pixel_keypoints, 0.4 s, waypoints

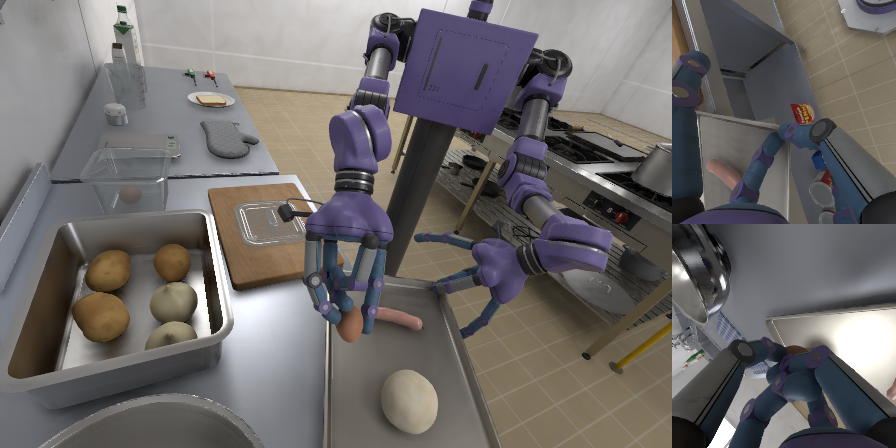R 6 133 469, -11 99 -8, 87 13 47, 33, tips 0 -9 175, -14 0 153, -2 44 192, 25 0 113. L 240 138 724, -65 37 66, 66 -15 74, 0, tips 0 4 175, 116 0 177, 0 -16 177, -116 0 177. Camera 510, 18 -79 -58

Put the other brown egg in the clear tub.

R461424491442542521465542515t500505497i498500499m500487498r501500500 L654567500605587500602591500t499486490i500500500m501524485r500500500
